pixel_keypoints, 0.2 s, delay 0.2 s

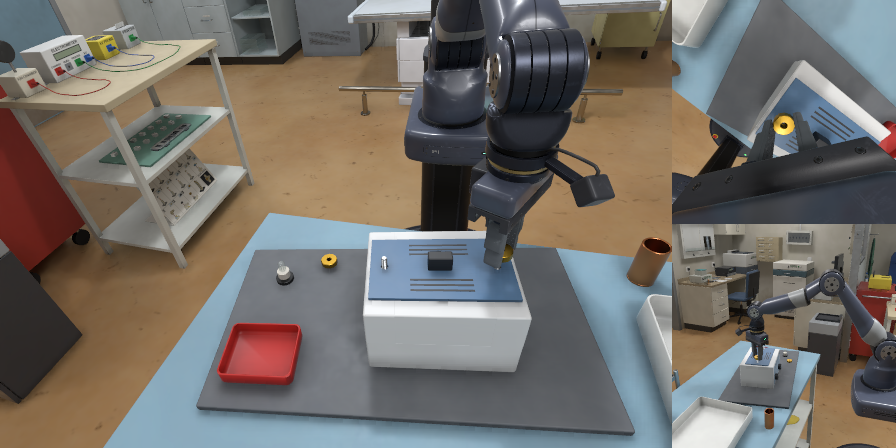R 210 31 517, 11 77 63, -69 52 -50, 29. Base. Camera 1345, -12 -77 -63

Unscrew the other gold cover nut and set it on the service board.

R708359537699474523676493542 B500500500
